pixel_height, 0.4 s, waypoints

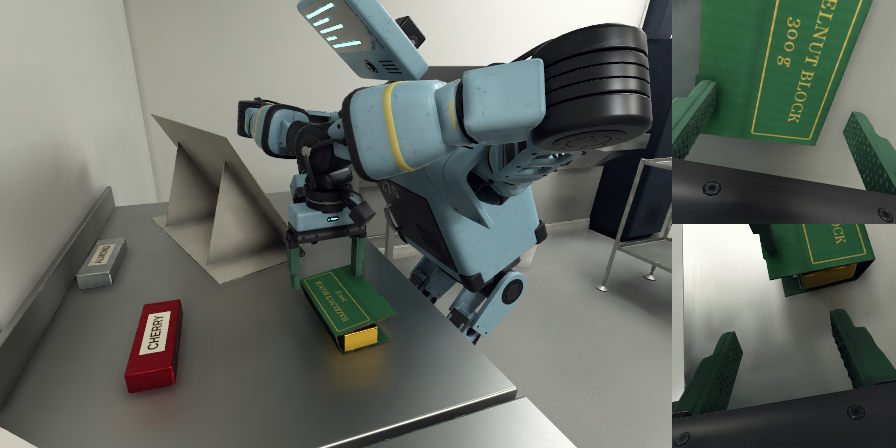R -2 290 661, 26 74 -62, -93 1 -37, 66. L -12 312 546, 0 100 1, -92 0 -39, 95. Base. Camera 371, 0 38 93, 100 -1 0

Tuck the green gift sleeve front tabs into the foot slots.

R328219101501500500511 L326281043500500500500 B500500500
